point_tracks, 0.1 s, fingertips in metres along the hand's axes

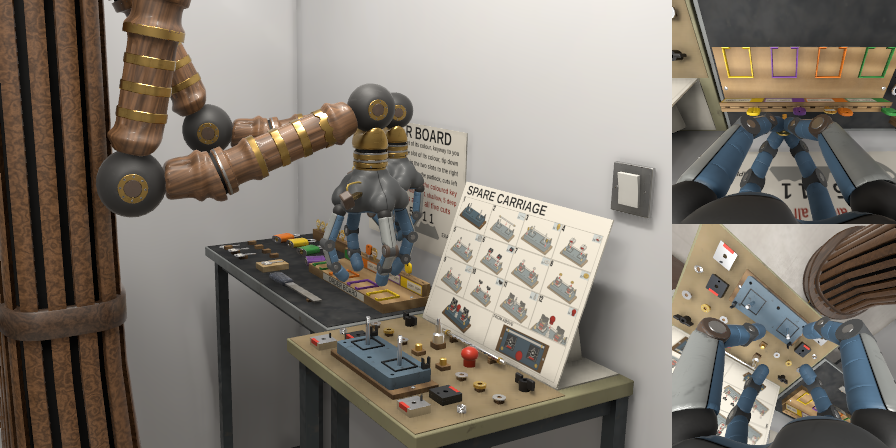R 59 78 1488, 0 97 23, -38 -21 90, 78, tips 0 -49 179, 49 0 179, 0 48 179, -48 0 179. L 135 22 1944, 2 97 24, -95 -6 29, 3, tips 0 11 178, 11 0 178, 0 -12 177, -11 -1 178. Base. Camera 598, 0 -97 -23
0: (369.1, 200.8, 1.461)
1: (380.4, 274.7, 1.444)
2: (357.2, 260.5, 1.532)
3 thumb: (0.000, -0.049, 0.179)
4 index: (0.049, 0.000, 0.179)
5 middle: (0.000, 0.048, 0.179)
6 ring: (-0.048, 0.000, 0.179)
10: (393.7, 181.5, 1.915)
11: (388.9, 232.3, 1.947)
12: (398.4, 232.9, 1.940)
13 thumb: (0.000, 0.011, 0.178)
14 index: (0.011, 0.000, 0.178)
15 middle: (0.000, -0.012, 0.177)
16 ring: (-0.011, -0.001, 0.178)
base: (0.000, 0.000, 0.000)

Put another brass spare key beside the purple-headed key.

0: (369.2, 200.9, 1.461)
1: (380.5, 274.8, 1.444)
2: (357.2, 260.5, 1.532)
5 middle: (0.000, 0.049, 0.179)
10: (393.4, 184.8, 1.918)
11: (389.5, 235.5, 1.949)
12: (397.9, 236.0, 1.943)
13 thumb: (0.000, -0.003, 0.169)
14 index: (-0.009, 0.000, 0.165)
15 middle: (0.001, 0.006, 0.166)
16 ring: (0.009, 0.005, 0.165)
